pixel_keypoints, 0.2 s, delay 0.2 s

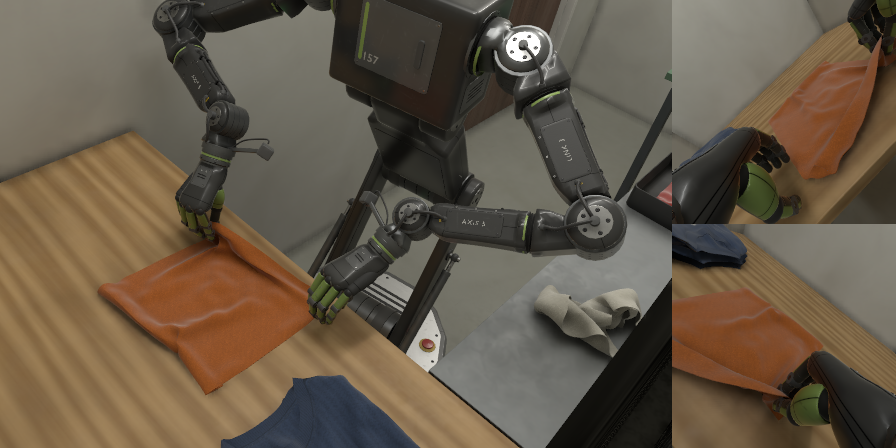R -247 17 1321, -1 78 62, -51 53 -68, 0, tips 16 41 125, 22 51 126, 6 48 126, -12 47 122, -28 49 109. L -14 147 1222, -31 79 54, 79 -11 61, 43, tips 14 -17 125, 21 -74 126, 4 -75 126, -13 -75 122, -27 -77 110. Base. Camera 964, 11 -73 -67

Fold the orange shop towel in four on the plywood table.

R367437500t504537480i497479490m500489494r500500500l500500500 L504528482504597488478609493t501498500i500500500m500500500r500500500l500501500 B500500500
